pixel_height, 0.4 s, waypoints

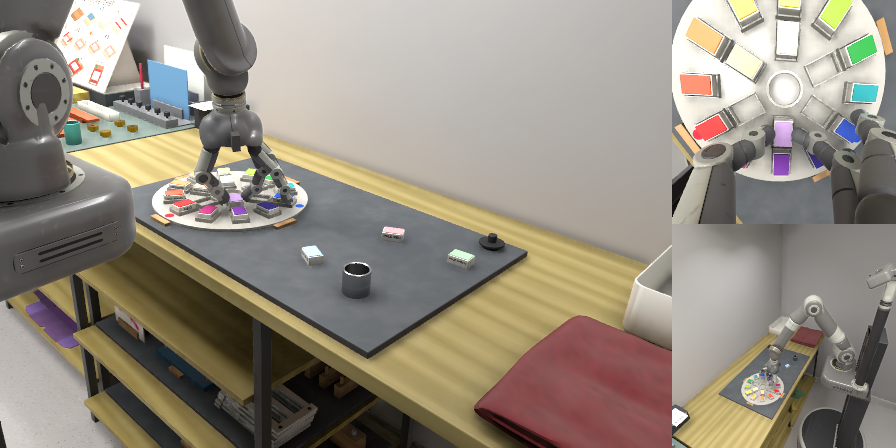R -175 439 1097, 1 99 17, 96 -6 28, 21, tips 0 -24 175, 30 95 176, 0 20 177, -30 94 176. Base. Camera 492, 2 41 91, 100 -4 0

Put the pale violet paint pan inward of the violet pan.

R235195045501501500486t500507497i500500500m500488496r500500500 B501500500
